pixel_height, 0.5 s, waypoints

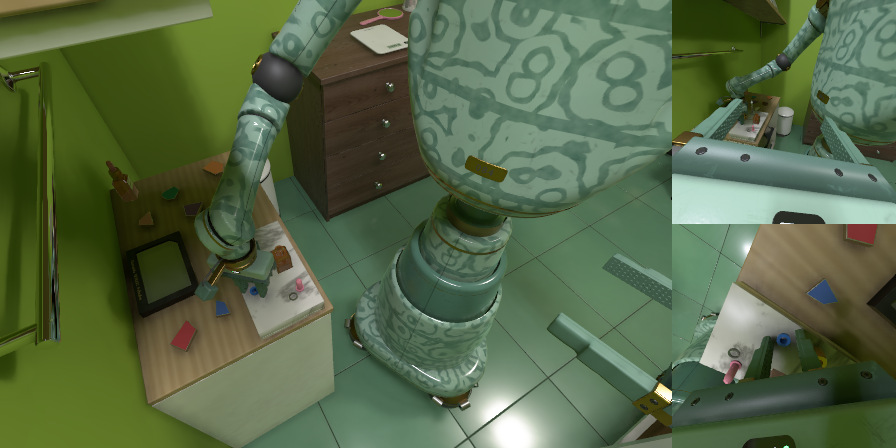R -177 623 340, 1 100 1, -97 1 24, 32. L 246 295 151, -61 7 79, 79 12 60, 110. Base. Camera 676, -1 77 63, 100 1 0

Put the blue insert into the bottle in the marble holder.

R252288054500500500468 L595295381500500500500 B500500500
